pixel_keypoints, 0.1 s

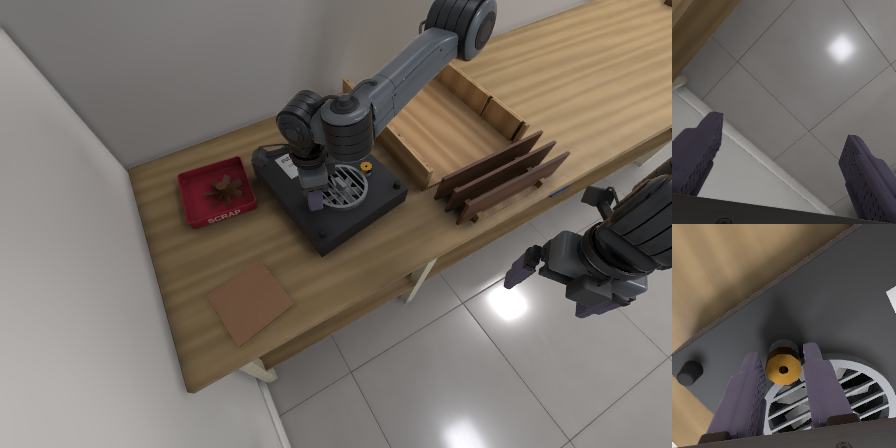R -48 -58 679, 1 52 85, -25 -83 51, 34. L 321 104 479, 1 52 85, 90 36 -23, 94. Base. Camera 628, -1 -52 -85

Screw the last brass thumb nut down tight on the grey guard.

R472401500481472501473444499 L764550500 B500500500
